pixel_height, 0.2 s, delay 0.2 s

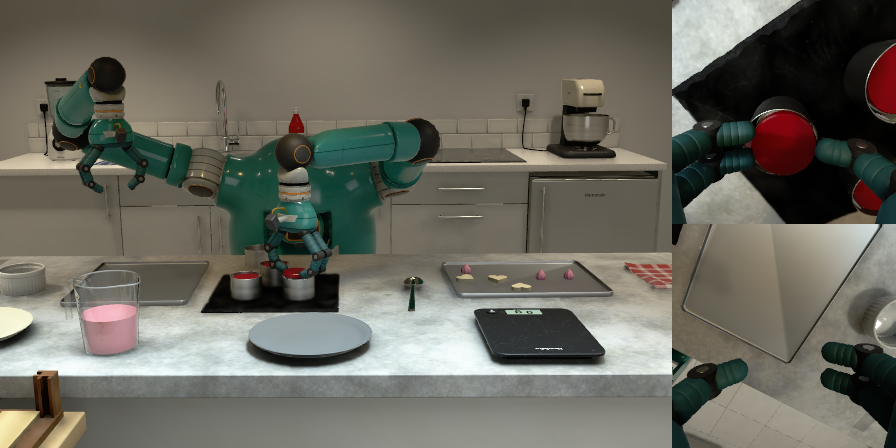R -464 258 1612, 1 100 -1, -83 0 -56, 55, tips 0 -36 135, 12 36 135, -12 36 135. L -80 400 1437, -1 100 -1, -82 0 58, 42, tips 0 31 130, 12 -28 130, -12 -29 131. Base. Camera 448, 0 21 98, 100 1 0

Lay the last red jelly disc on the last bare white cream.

R114188191500500500499t500500500i500500500m500500500 L297274048500500500497t500498499i500501500m500501499 B500500500
